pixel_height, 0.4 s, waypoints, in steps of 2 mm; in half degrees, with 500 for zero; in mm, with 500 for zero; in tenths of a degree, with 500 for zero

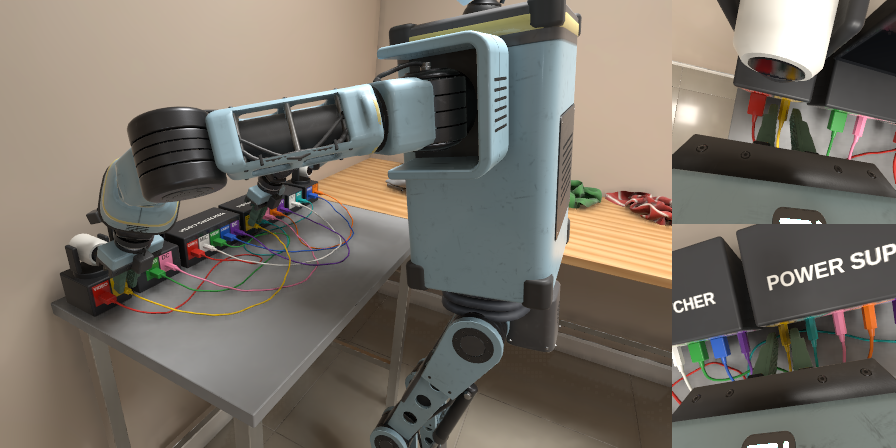R -218 462 1090, -37 91 20, 49 0 87, 18. L -421 463 729, -36 91 21, 49 -1 87, 18. Base. Camera 1320, 1 39 92, 100 -4 0

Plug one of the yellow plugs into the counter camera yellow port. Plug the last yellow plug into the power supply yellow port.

R270210450500500500537 L139272451500500500537 B500500500
